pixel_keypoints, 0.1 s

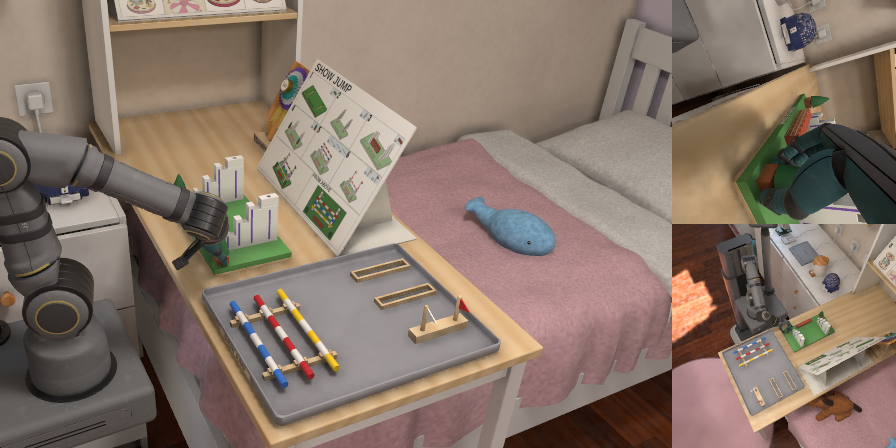R -220 58 1349, 29 64 71, -50 -53 69, 20, tips 13 21 104, 20 54 106, 5 54 106. Base. Camera 796, 7 -85 -52

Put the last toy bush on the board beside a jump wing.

R357483500389554498379534501t500499500i500501500m500501500 B500500500
